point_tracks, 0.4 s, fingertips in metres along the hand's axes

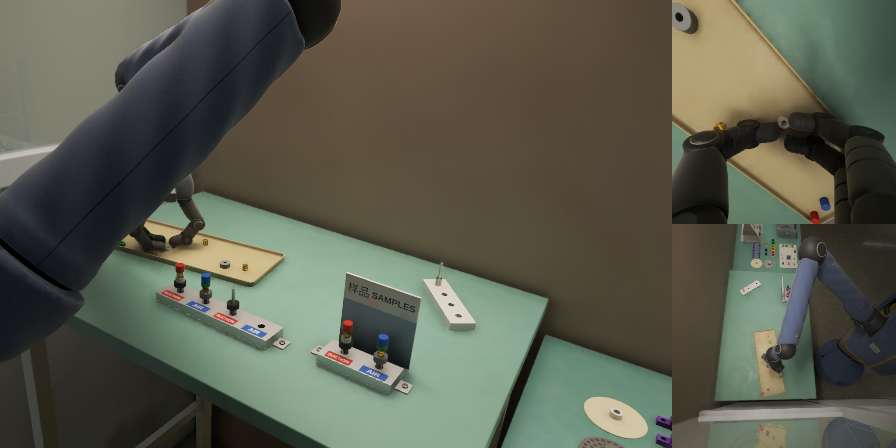R -354 47 1118, -9 92 38, -92 7 -38, 5, tips 0 -15 158, 15 14 160, -15 11 159. Base. Camera 501, 9 -92 -37
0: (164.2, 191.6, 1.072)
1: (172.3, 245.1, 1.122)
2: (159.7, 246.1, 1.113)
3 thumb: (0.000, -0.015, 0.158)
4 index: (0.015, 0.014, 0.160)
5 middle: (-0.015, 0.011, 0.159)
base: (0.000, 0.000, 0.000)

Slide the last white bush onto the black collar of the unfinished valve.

0: (167.9, 179.3, 1.039)
1: (174.7, 234.9, 1.088)
2: (164.5, 235.9, 1.080)
3 thumb: (0.000, -0.013, 0.157)
4 index: (0.015, 0.011, 0.159)
